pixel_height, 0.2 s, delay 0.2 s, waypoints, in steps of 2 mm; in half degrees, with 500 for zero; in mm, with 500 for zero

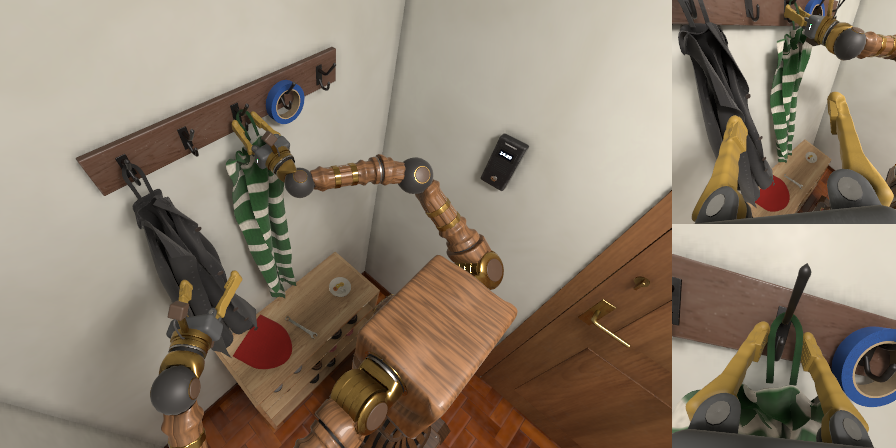R -218 519 726, -66 -31 68, 72 -1 69, 36. L -250 629 338, 1 13 99, 96 -29 3, 100. Camera 2155, 1 79 62, 100 -1 0

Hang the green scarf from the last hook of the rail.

R246121820493499493464 L210282762500500500500
